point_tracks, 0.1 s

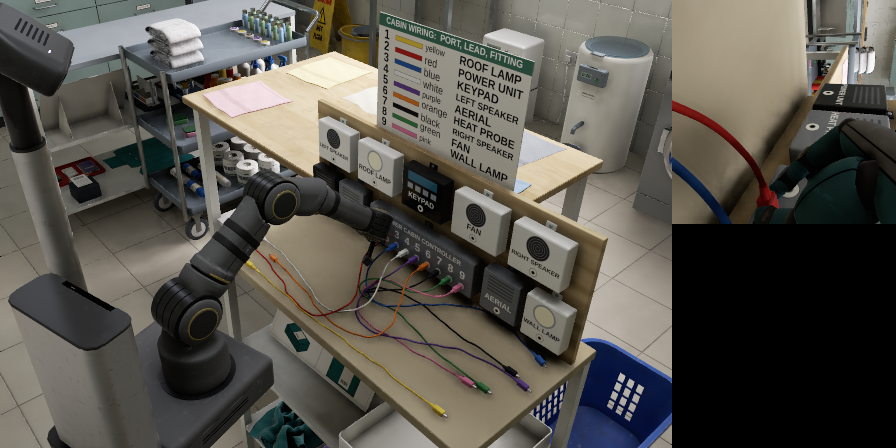R 109 44 1698, 50 41 76, -64 -42 64, 2, tips 13 29 104, 14 50 105, 6 37 55. Base. Camera 1054, -1 -83 -56
0: (355.4, 220.8, 1.606)
1: (380.8, 242.1, 1.691)
2: (374.9, 238.3, 1.705)
3: (0.013, 0.029, 0.104)
4: (0.014, 0.050, 0.105)
5: (0.006, 0.037, 0.055)
base: (0.000, 0.000, 0.000)

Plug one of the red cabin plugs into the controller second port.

0: (356.0, 220.7, 1.608)
1: (381.1, 241.7, 1.693)
2: (375.8, 238.3, 1.706)
3: (0.013, 0.034, 0.103)
4: (0.014, 0.045, 0.104)
